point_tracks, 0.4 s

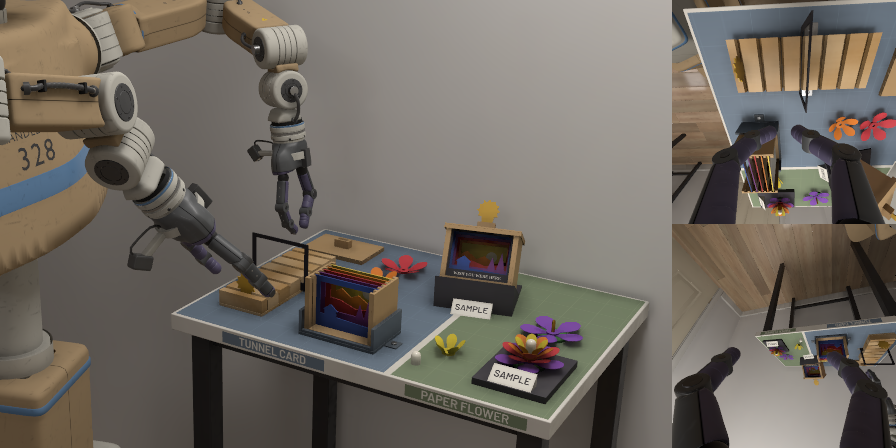R -124 65 1411, 52 63 58, -62 -20 76, 102, tips 0 -60 146, 0 59 147. L -66 -2 1951, 10 96 25, 50 -27 82, 16, tips 0 16 146, 0 -16 147. Base. Camera 807, 3 -94 -34
0: (179.6, 214.7, 1.341)
1: (264.1, 286.4, 1.365)
2: (210.7, 263.8, 1.458)
3: (0.000, -0.060, 0.146)
4: (0.000, 0.059, 0.147)
10: (289.6, 154.7, 1.921)
11: (302.8, 219.3, 1.966)
12: (291.8, 224.9, 1.936)
13: (0.000, 0.016, 0.146)
14: (0.000, -0.016, 0.147)
base: (0.000, 0.000, 0.000)

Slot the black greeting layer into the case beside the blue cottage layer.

0: (179.4, 214.2, 1.342)
1: (264.0, 285.9, 1.365)
2: (210.5, 263.2, 1.458)
10: (271.9, 161.8, 1.983)
11: (285.2, 223.9, 2.030)
12: (274.2, 229.6, 2.000)
